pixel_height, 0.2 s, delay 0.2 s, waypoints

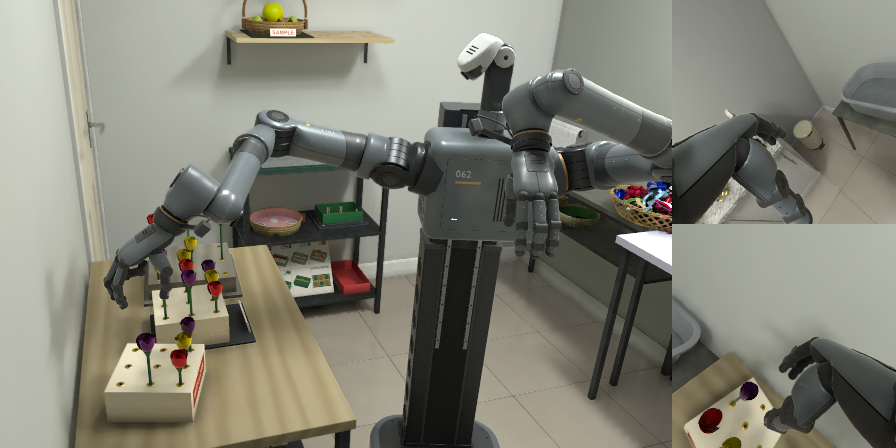R -336 576 996, -1 100 2, -91 0 -41, 57, tips 17 10 124, 27 83 125, 6 84 125, -13 40 66. L 317 398 932, 0 100 0, 1 0 100, 96, tips 17 13 122, 29 -106 123, 6 -107 125, -18 -107 121. Base. Camera 828, 1 39 92, 100 -4 0

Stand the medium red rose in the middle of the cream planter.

R144268257501500500501t500500500i500500500m500500500r500500500 L517232430500500500500 B500500501
